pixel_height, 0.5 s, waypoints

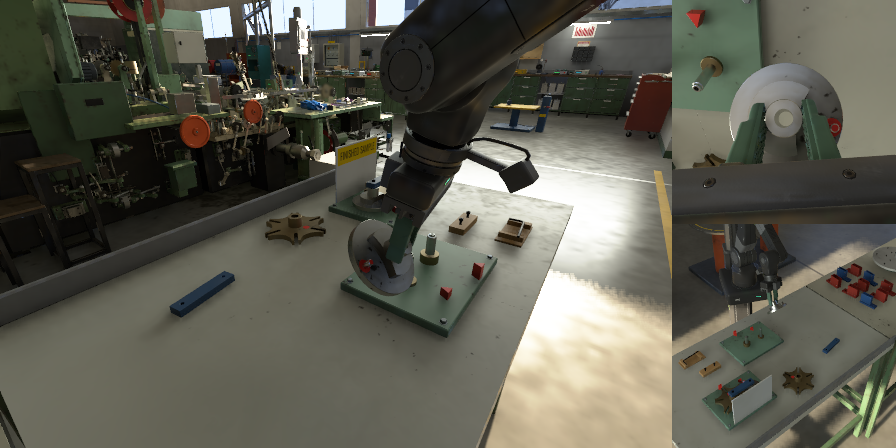R 84 218 390, -14 97 21, -52 11 -84, 29. Base. Camera 376, 0 43 90, 100 1 0

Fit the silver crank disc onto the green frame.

R407225161517442470472 B500500500
